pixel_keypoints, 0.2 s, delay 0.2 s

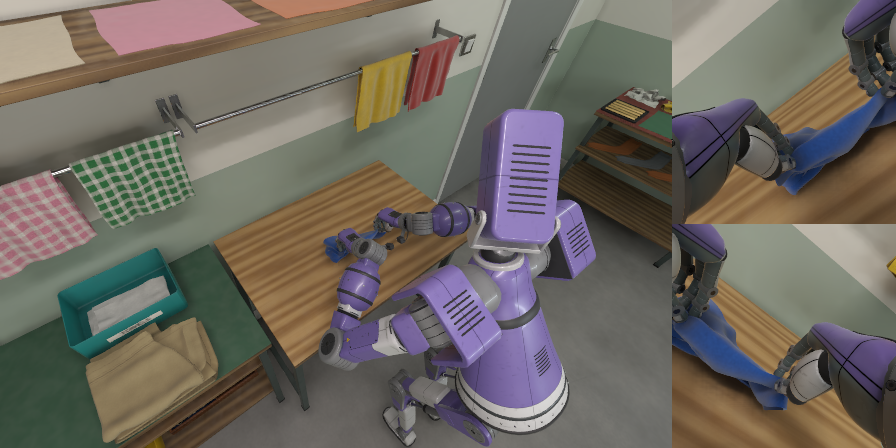R 169 19 1268, -19 47 86, -61 -74 27, 0, tips 16 44 122, 23 59 126, 2 56 126, -12 50 122. L 42 84 1207, -16 45 88, 48 82 -33, 0, tips 18 -41 124, 22 -57 127, 4 -53 125, -12 -48 121. Base. Camera 1052, 2 -66 -75

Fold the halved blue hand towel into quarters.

R559495507551521505548515505t504532482i497475488m502487494r500499500 L524524508519549505516542506t503464480i497526488m501510495r500500500
